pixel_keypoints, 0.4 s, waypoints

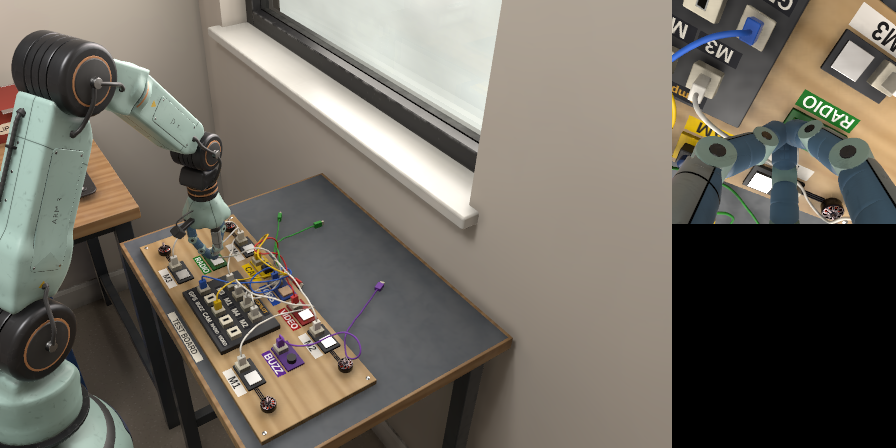R -261 59 1332, 0 79 61, -55 -51 66, 0, tips 0 -5 148, 5 4 149, -6 4 149. Base. Camera 934, 0 -79 -61

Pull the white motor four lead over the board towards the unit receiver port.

R369471500381550493372531507t500483499i514507497m486508497 B500500500
